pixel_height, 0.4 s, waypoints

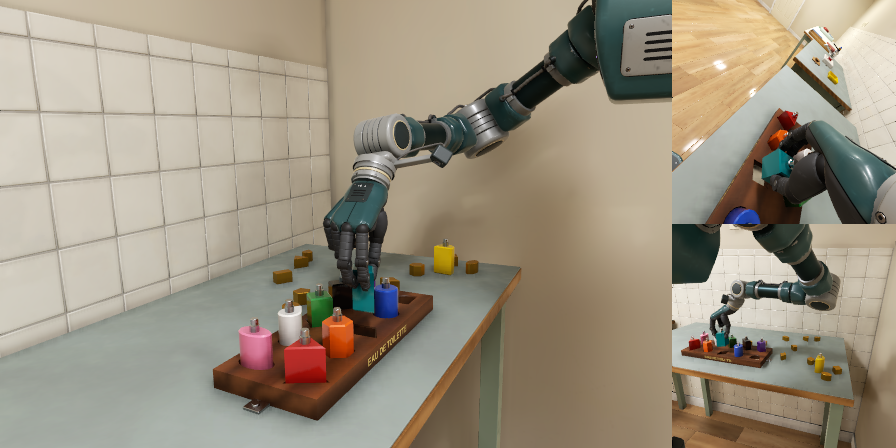R 37 206 685, 0 100 0, -48 1 -88, 25, tips 15 25 124, 24 65 126, 6 66 125, -10 43 56, -22 41 51. Base. Camera 316, 0 18 98, 100 3 0

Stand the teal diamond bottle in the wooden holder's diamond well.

R364294083499498501485t503528490i498484495m500488495r500500500l500500500 B500500500
